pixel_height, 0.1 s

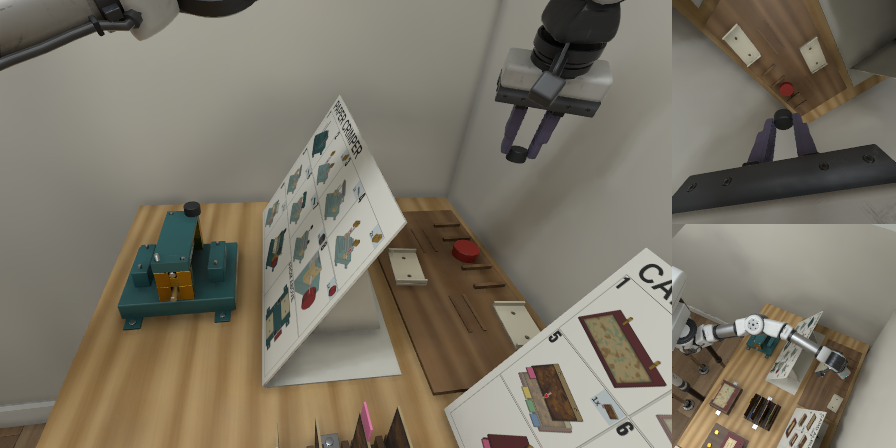R 269 196 502, 8 95 29, -95 -1 30, 24. Base. Camera 480, 4 57 82, 100 -7 0

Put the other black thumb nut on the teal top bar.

R519144284500500500490 B498490500
